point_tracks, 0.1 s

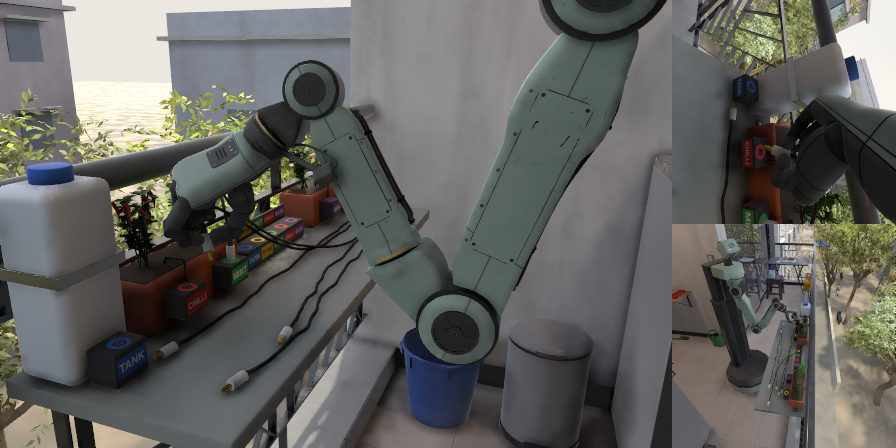R -185 26 758, -25 73 64, -88 10 -46, 0, tips 22 42 128, 24 68 131, 8 54 76, -14 52 67. Base. Camera 371, 0 -96 -28
0: (212.5, 174.2, 0.682)
1: (210.5, 240.4, 0.763)
2: (196.3, 242.1, 0.753)
3: (0.022, 0.042, 0.128)
4: (0.024, 0.068, 0.131)
5: (0.008, 0.054, 0.076)
6: (-0.014, 0.052, 0.067)
base: (0.000, 0.000, 0.000)

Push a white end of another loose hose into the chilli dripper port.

0: (212.1, 181.3, 0.676)
1: (203.4, 238.5, 0.765)
2: (189.3, 240.4, 0.755)
3: (0.023, 0.049, 0.125)
4: (0.026, 0.061, 0.127)
